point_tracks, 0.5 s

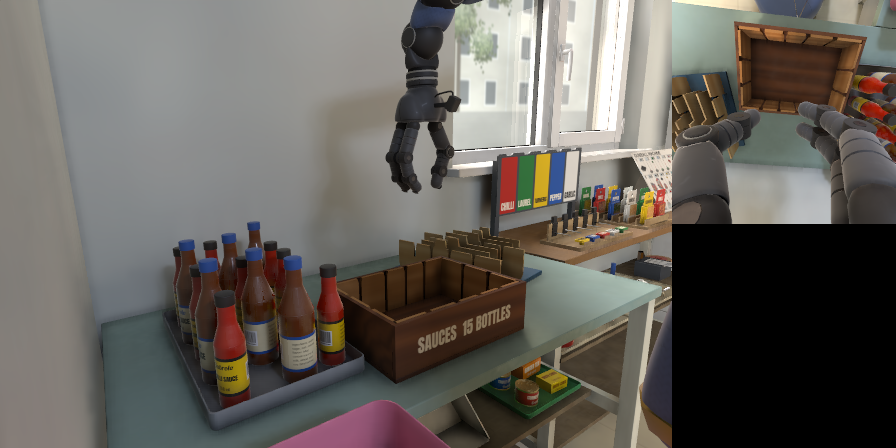R 171 -88 803, 4 98 20, -84 14 -52, 48, tips 0 -43 177, 15 28 178, -15 28 178. Base. Camera 387, -4 -98 -21
0: (420.7, 117.4, 0.779)
1: (432.4, 177.8, 0.821)
2: (407.6, 180.7, 0.785)
3: (0.000, -0.043, 0.177)
4: (0.015, 0.028, 0.178)
5: (-0.015, 0.028, 0.178)
base: (0.000, 0.000, 0.000)

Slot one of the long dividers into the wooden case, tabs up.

0: (443.4, 132.2, 0.882)
1: (448.2, 185.6, 0.918)
2: (436.8, 187.4, 0.896)
3: (0.000, -0.023, 0.177)
4: (0.015, 0.020, 0.178)
5: (-0.015, 0.020, 0.178)
